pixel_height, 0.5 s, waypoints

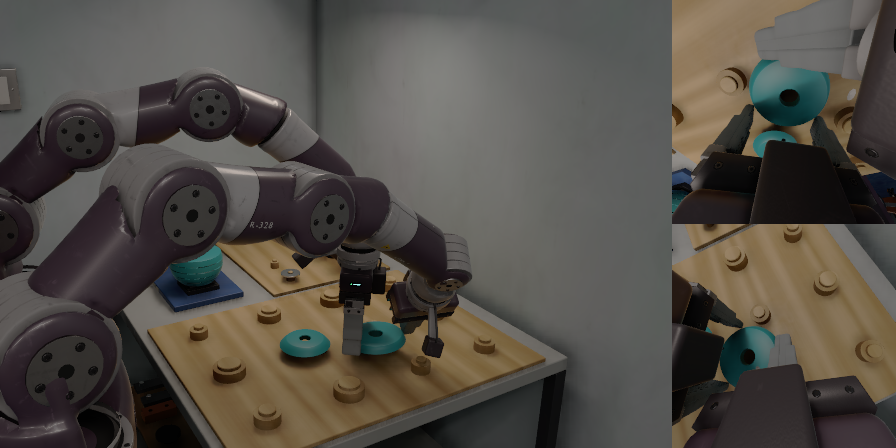R 121 519 979, -14 76 64, 97 -3 24, 0. L 32 529 965, -4 100 -1, -7 -1 -100, 83. Base. Camera 579, 0 33 94, 100 -1 0

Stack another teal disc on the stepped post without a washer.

R399327063499499502500 L351332059501498497497 B500500500
